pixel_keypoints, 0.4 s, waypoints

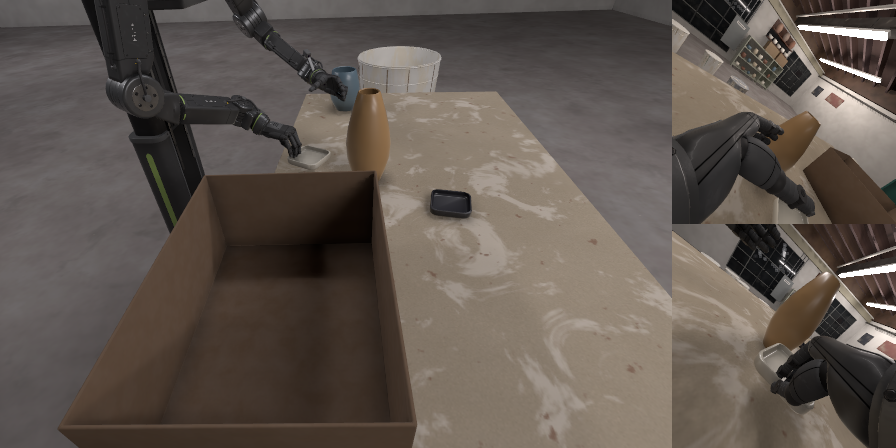R -123 -222 1105, 41 74 54, 88 -16 -45, 0, tips 15 33 104, 18 46 106, 2 42 104, -10 39 102, -23 39 91. L -27 -415 1111, -18 68 -72, -98 -9 15, 81, tips 13 10 103, 18 -89 104, 3 -89 105, -11 -90 102, -24 -88 86. Camera 572, -4 -79 -62

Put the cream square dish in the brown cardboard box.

R437324452455380456461378456t501535477i497471483m501493497r501496498l500500500 L497277499475298499506300499
